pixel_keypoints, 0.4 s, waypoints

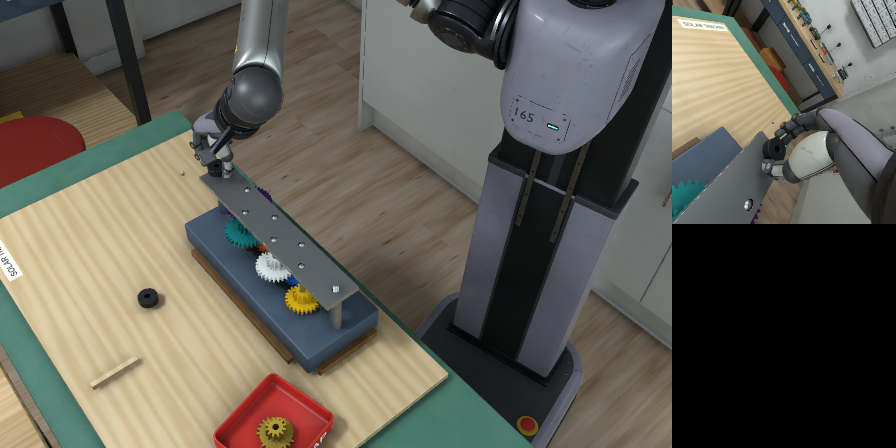R -180 -89 1056, -1 67 74, -70 -53 48, 32, tips 13 16 105, 20 61 105, 5 61 105, -8 36 47. Base. Camera 1730, 1 -68 -74

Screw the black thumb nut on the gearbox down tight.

R371315500399414509363407491t500499500i500502500m500501500r500498506 B500500500
